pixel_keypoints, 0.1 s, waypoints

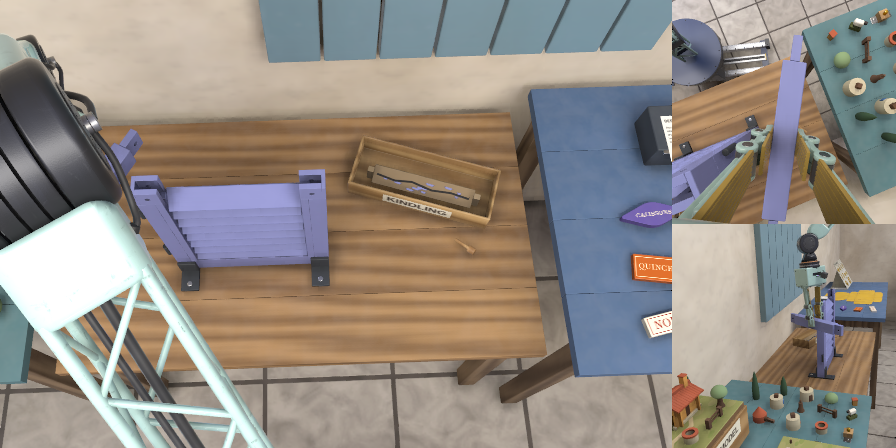R -445 -43 1182, -6 46 89, -88 -44 17, 35. Camera 1428, 0 -37 -93

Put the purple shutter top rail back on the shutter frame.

R227363448254430455245422450
